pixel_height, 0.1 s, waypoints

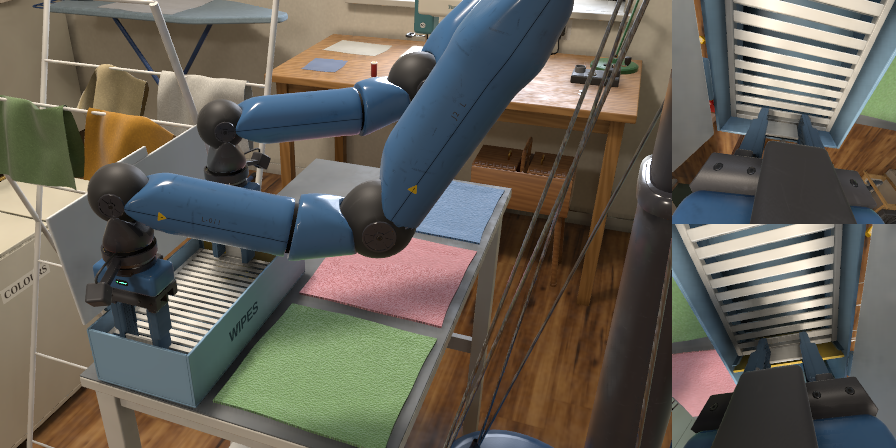R -179 595 998, 0 100 0, -93 0 36, 43. L -271 596 765, 0 100 0, 93 0 -37, 43. Base. Camera 679, -1 48 88, 100 1 0

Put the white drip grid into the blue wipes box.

R235275035501499500490 L149365035500499500490 B500501500
